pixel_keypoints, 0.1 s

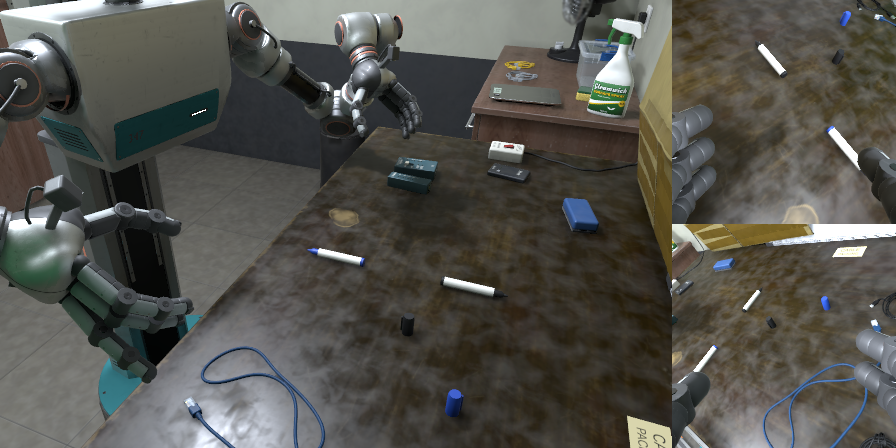R -175 48 533, 81 22 54, 21 75 -63, 98, tips 0 -60 145, 23 56 146, 0 56 146, -23 102 129. L 106 -195 1042, 28 92 -27, -87 13 -47, 98, tips 0 60 146, 23 -55 147, 0 -55 147, -23 -55 147. Base. Camera 1340, 1 -86 -52

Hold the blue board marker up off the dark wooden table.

R268555571384543540384654553t500506500i500488500m500488500 L530295468525379481565377485t500494500i500511500m500511500r500511500 B500500500
